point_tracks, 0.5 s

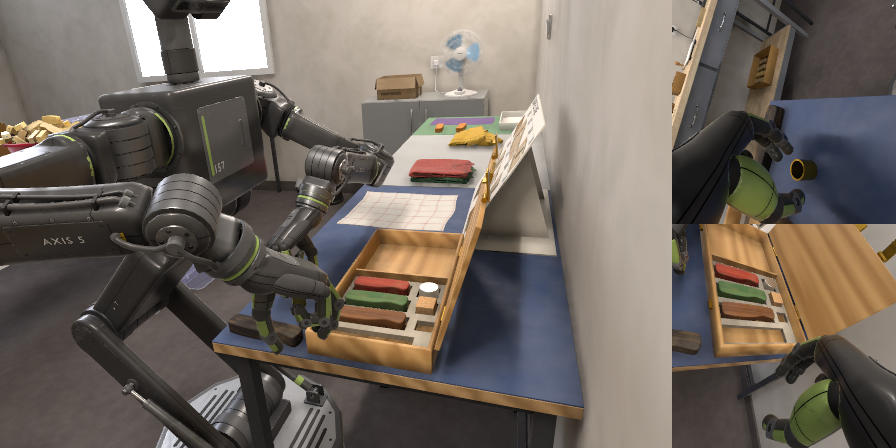R -47 139 578, 9 92 38, 86 -26 43, 44, tips 15 17 124, 24 77 125, 6 76 125, -10 41 66, -22 39 59. L -68 110 826, 24 96 11, 88 -26 39, 40, tips 15 -19 124, 24 -74 125, 6 -74 125, -10 -40 66, -21 -39 60. Base. Camera 446, -9 -92 -37
0: (285.1, 248.2, 0.532)
1: (274.2, 343.5, 0.565)
2: (320.1, 324.7, 0.592)
3: (0.015, 0.017, 0.124)
4: (0.024, 0.077, 0.125)
5: (0.006, 0.076, 0.125)
6: (-0.010, 0.041, 0.066)
7: (-0.022, 0.039, 0.059)
10: (280.0, 219.6, 0.813)
11: (312.0, 278.9, 0.838)
12: (281.6, 289.4, 0.815)
13: (0.015, -0.019, 0.124)
14: (0.024, -0.074, 0.125)
15: (0.006, -0.074, 0.125)
16: (-0.010, -0.040, 0.066)
17: (-0.021, -0.039, 0.060)
base: (0.000, 0.000, 0.000)

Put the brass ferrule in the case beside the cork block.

0: (285.4, 248.3, 0.532)
1: (274.5, 343.5, 0.565)
2: (320.4, 324.7, 0.592)
3: (0.015, 0.018, 0.124)
4: (0.024, 0.076, 0.125)
7: (-0.021, 0.039, 0.059)
10: (280.5, 230.5, 0.822)
11: (311.7, 289.1, 0.846)
12: (282.5, 299.4, 0.823)
13: (0.015, -0.022, 0.124)
14: (0.024, -0.071, 0.125)
15: (0.006, -0.071, 0.125)
16: (-0.010, -0.040, 0.065)
